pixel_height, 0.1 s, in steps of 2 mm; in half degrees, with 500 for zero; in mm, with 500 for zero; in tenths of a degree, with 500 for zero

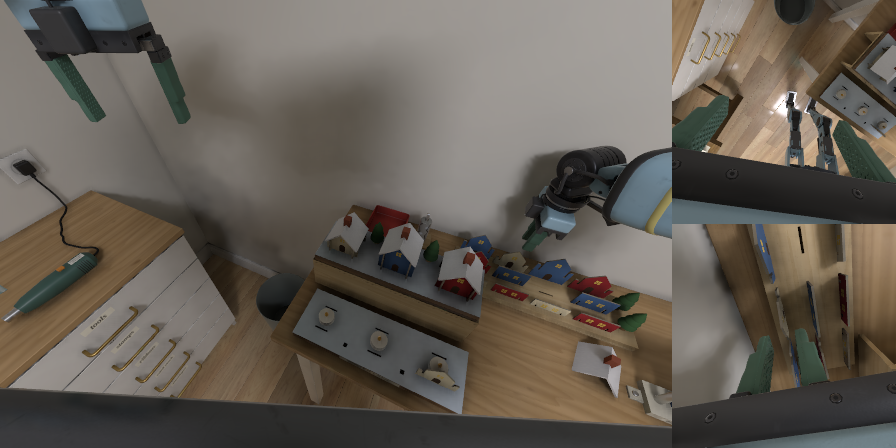R 458 485 408, 0 100 1, -43 1 -90, 24. L -266 154 355, 0 100 1, 100 0 -5, 110. Base. Camera 1415, 0 72 69, 100 0 0

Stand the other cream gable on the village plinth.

R525243458500500501500 L136111630 B500500500
